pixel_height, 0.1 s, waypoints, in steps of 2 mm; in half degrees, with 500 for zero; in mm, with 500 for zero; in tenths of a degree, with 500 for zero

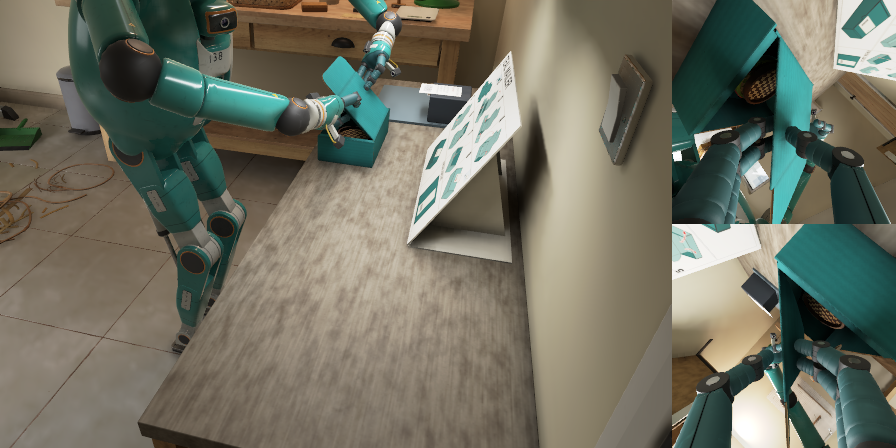R 40 452 1124, 50 25 83, -68 70 20, 23, tips 0 -20 146, 12 19 146, -12 21 147. L 85 455 1279, -29 46 -84, 54 -64 -54, 1, tips 0 9 142, 12 -9 146, -12 -9 145. Base. Camera 1383, 1 57 82, 100 -2 0

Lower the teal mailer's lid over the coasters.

R345111462496501486499t500500500i500500500m500496499 L361090460503511485499t500484492i500523487m500510495 B500500500
